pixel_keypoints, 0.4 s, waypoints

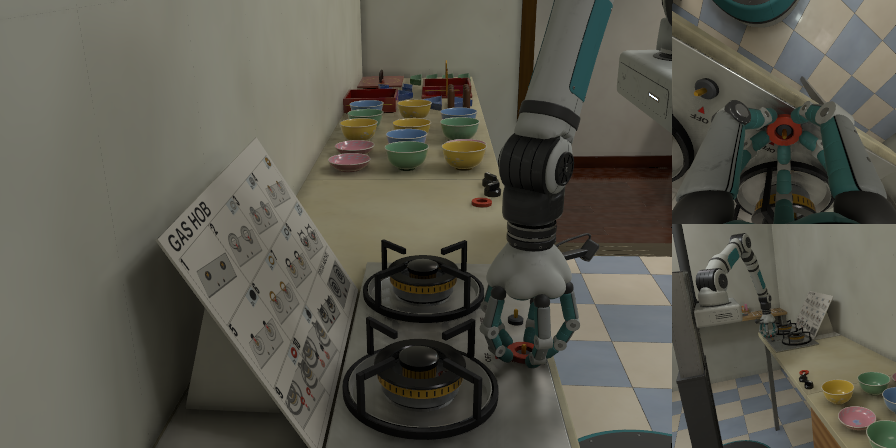R 250 162 933, 4 93 36, -49 33 -80, 40, tips 0 -27 146, 26 -8 146, 16 23 146, -17 23 146, -26 -8 146. Base. Camera 521, -4 -93 -35

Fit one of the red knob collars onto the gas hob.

R690562501690673495681697508t500501499i499501499m499498500r502498500l502500499 B500500500
